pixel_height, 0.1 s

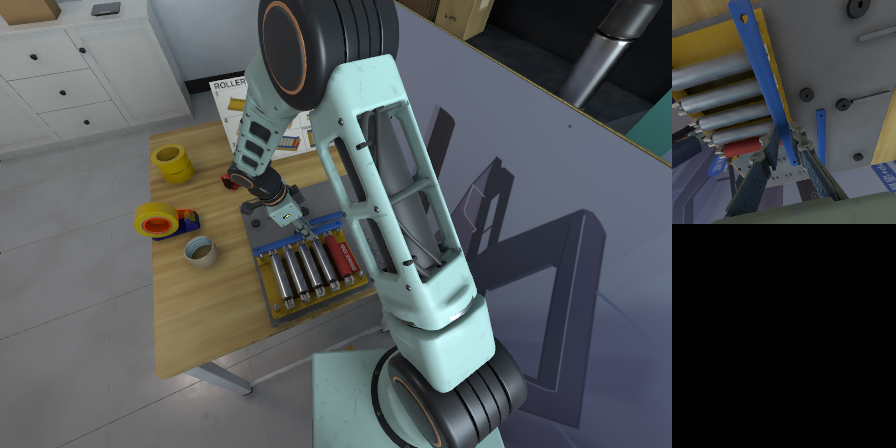R -83 635 449, 31 94 13, -39 0 92, 19. Camera 735, 0 80 60, 100 0 0

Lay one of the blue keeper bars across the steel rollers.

R306230096500500500492
